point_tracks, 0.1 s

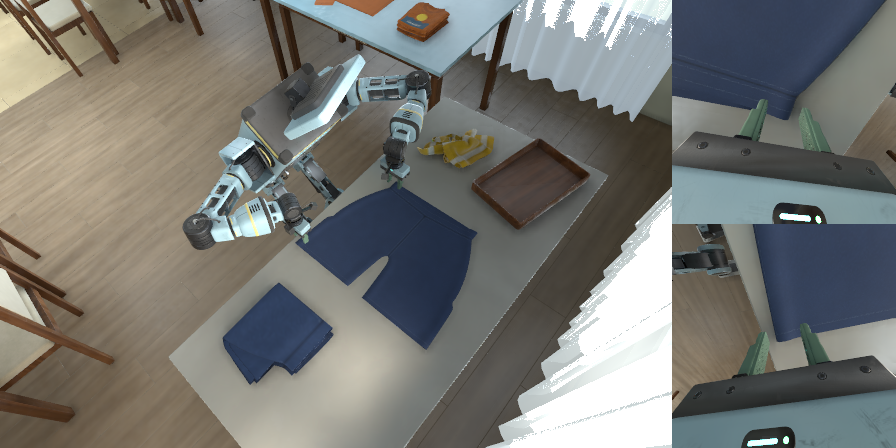R -136 48 1601, 12 53 84, 73 53 -43, 44. L 239 -170 1688, 10 52 85, -72 -55 43, 45. Base. Camera 1404, -11 -53 -84
0: (293.7, 218.7, 1.500)
1: (294.2, 230.8, 1.615)
2: (305.6, 239.8, 1.587)
10: (394.0, 162.3, 1.587)
11: (387.4, 177.4, 1.702)
12: (399.7, 185.4, 1.674)
base: (0.000, 0.000, 0.000)

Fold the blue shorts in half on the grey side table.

0: (293.8, 218.7, 1.500)
1: (294.3, 230.7, 1.615)
2: (305.7, 239.8, 1.587)
10: (394.0, 162.3, 1.586)
11: (387.5, 177.4, 1.702)
12: (399.7, 185.3, 1.674)
